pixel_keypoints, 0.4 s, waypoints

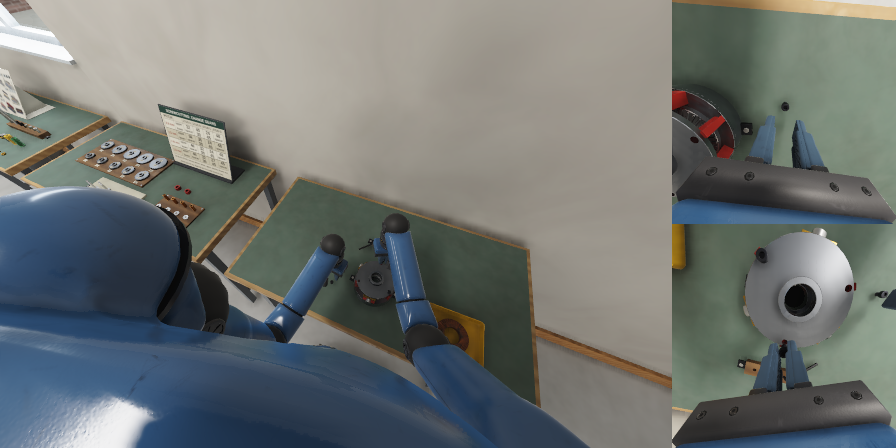R 179 134 849, 0 58 81, -100 7 -4, 12. L -10 195 874, 0 57 82, -86 -41 29, 26. Base. Camera 1759, 0 -57 -82

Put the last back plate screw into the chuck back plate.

R552529505548552505543553505 L496553498491569499502577498 B500500500
